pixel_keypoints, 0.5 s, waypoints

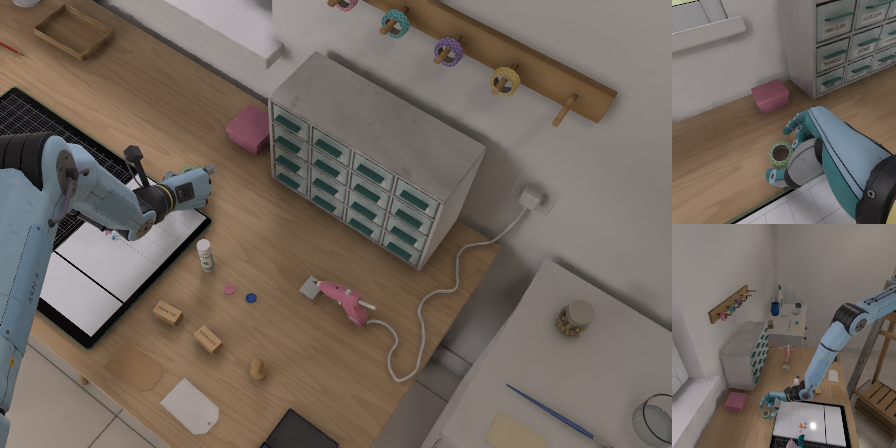R -309 -109 1371, -22 -27 94, 97 -19 17, 41, tips 15 8 124, 15 85 125, 6 44 74, -10 40 66, -22 39 60. Camera 1173, 6 -50 -86

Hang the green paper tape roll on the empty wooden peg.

R357441508343427508368419507t500500500i500500500m500500501r500500499l500500500
